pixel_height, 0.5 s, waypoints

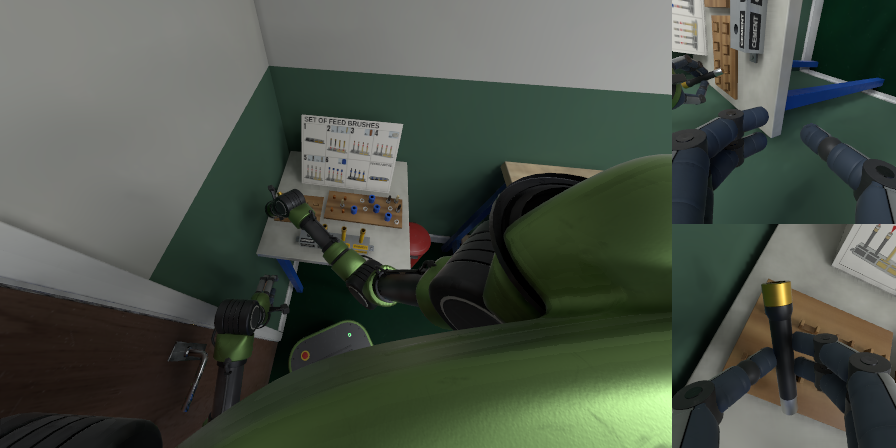R -214 766 535, -2 76 65, 93 -22 30, 9, tips 0 -13 144, 12 13 147, -12 13 147. L -207 731 191, 5 66 75, -4 75 -66, 26, tips 0 22 145, 12 -21 147, -12 -21 147. Base. Head -22 60. Camera 845, 0 87 50, 100 0 0

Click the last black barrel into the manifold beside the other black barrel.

R287211100567450455491t500531482i500474486m500473486 L271285113500500500501t500500500i500500500m500500500 B500500500 E501499
